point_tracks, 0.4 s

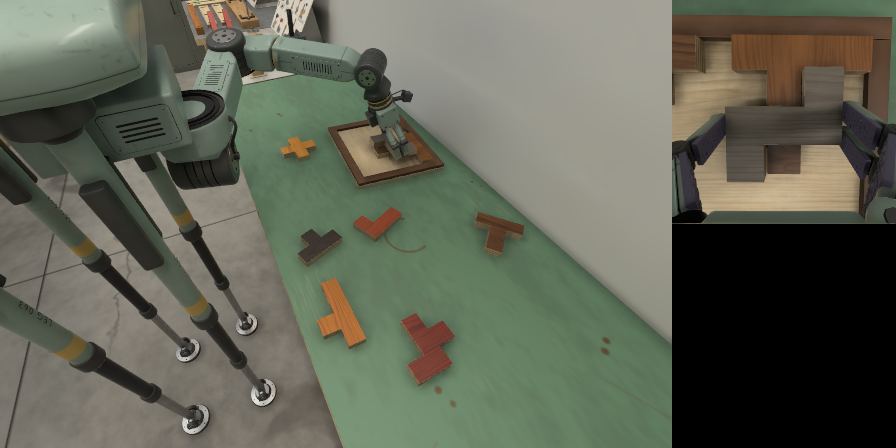R 172 -242 947, 36 53 77, 31 71 -64, 107. Base. Camera 598, -2 -66 -75
0: (382.5, 110.1, 0.855)
1: (383.6, 131.3, 0.988)
2: (401.5, 154.4, 0.907)
base: (0.000, 0.000, 0.000)

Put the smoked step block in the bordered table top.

0: (382.0, 114.9, 0.866)
1: (383.8, 136.0, 0.995)
2: (400.1, 157.4, 0.921)
